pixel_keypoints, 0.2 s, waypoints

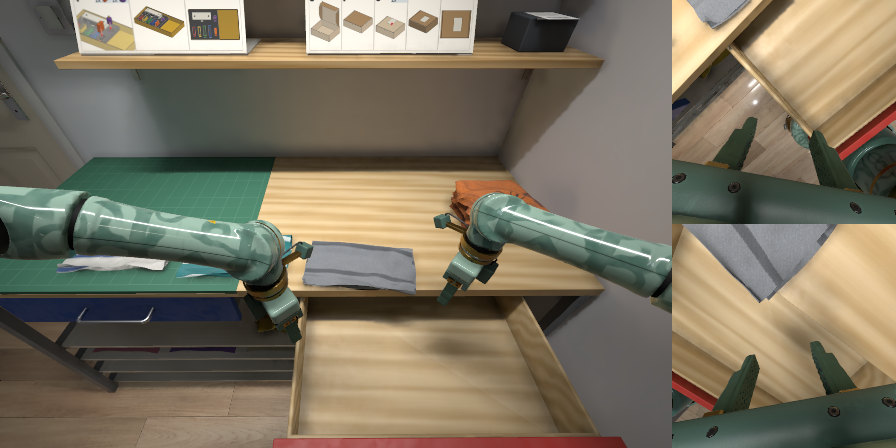R 246 140 611, -11 73 68, 65 -46 60, 60. L -96 190 550, 11 74 66, 58 49 -65, 60. Base. Head 0 43. Camera 1370, 0 -73 -68

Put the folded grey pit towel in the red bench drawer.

R630537515597606518617579508 L438575540466649541443613530 B500500500 E500500
